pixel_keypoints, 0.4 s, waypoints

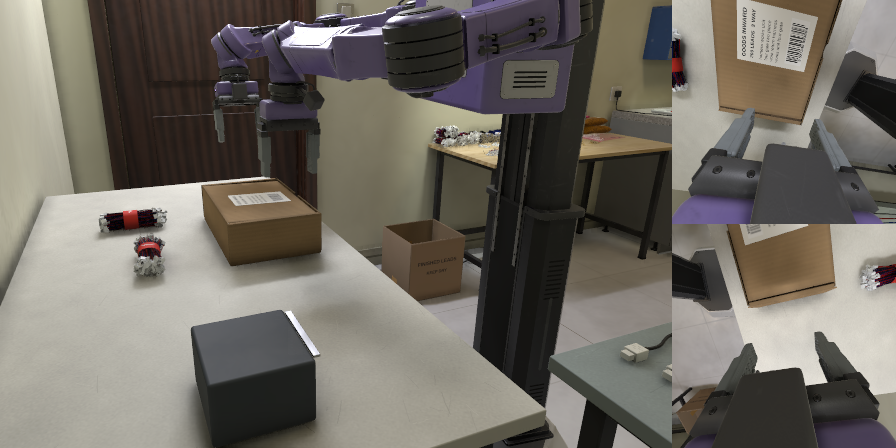R -225 -210 1216, 9 99 11, -93 12 -34, 84. L -87 -105 952, -2 94 34, 92 -12 38, 80. Base. Camera 379, 0 -94 -33

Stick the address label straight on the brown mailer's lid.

R400290501 L462310473489408474437414473 B500500500
